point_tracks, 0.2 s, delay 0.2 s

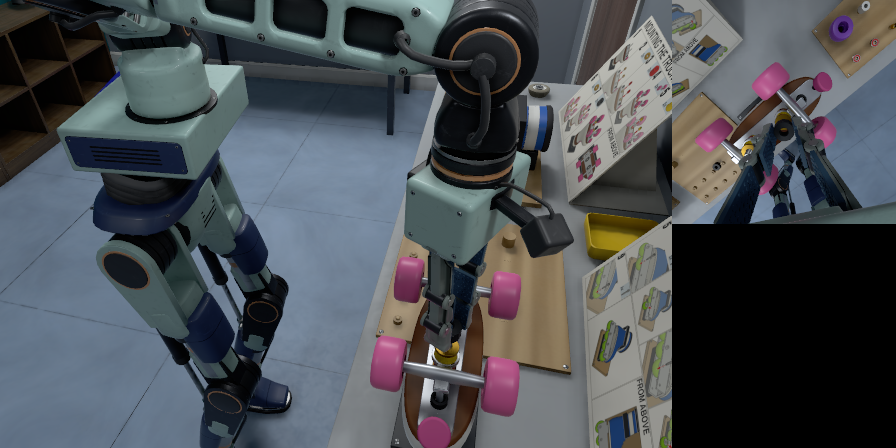R 115 96 533, 4 78 62, -68 48 -55, 26. Base. Camera 684, -4 -78 -63
0: (461.4, 226.1, 0.458)
1: (461.0, 305.5, 0.546)
2: (435.7, 331.7, 0.520)
base: (0.000, 0.000, 0.000)

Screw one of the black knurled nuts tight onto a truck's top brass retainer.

0: (461.5, 237.3, 0.465)
1: (454.3, 321.0, 0.546)
2: (443.4, 332.5, 0.535)
